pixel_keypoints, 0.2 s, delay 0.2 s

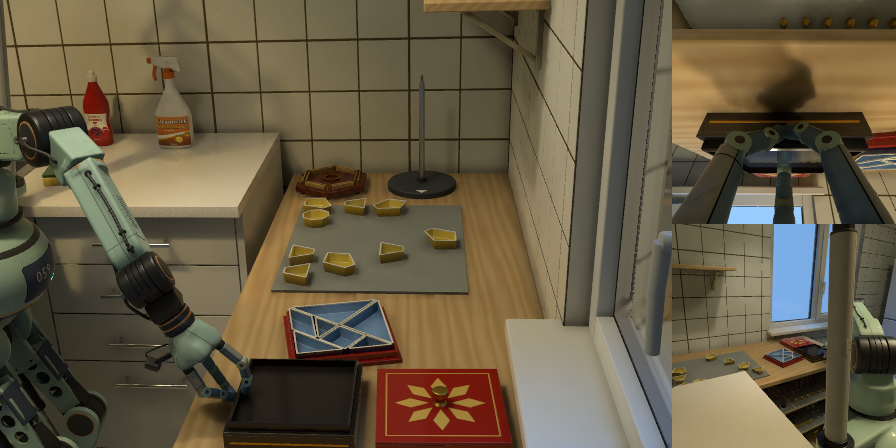R -182 294 1487, 53 80 28, 51 -56 65, 9, tips 0 -5 145, 7 2 146, -21 13 147. Base. Camera 876, -4 -92 -38

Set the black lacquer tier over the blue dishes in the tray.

R354651493388740491400720494t500517489i477488482m527484483
